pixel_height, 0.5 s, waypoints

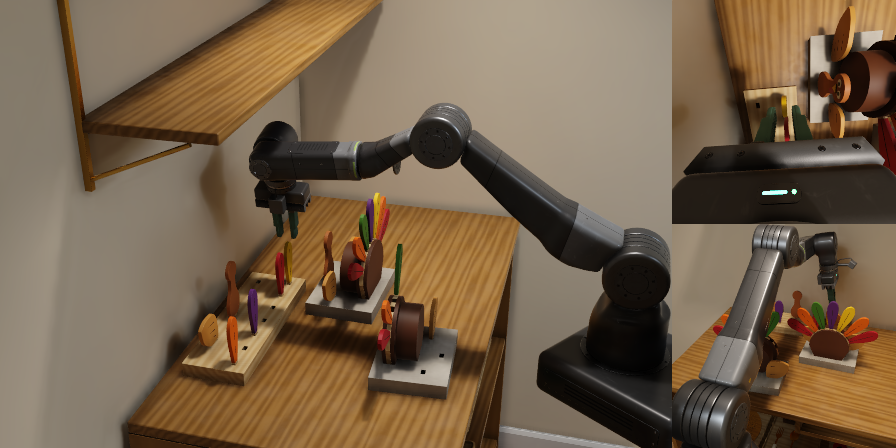R -121 885 1780, 5 98 17, 96 0 -29, 22. Base. Camera 1046, -1 44 90, 100 2 0

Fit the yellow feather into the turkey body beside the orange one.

R287251110500500500500
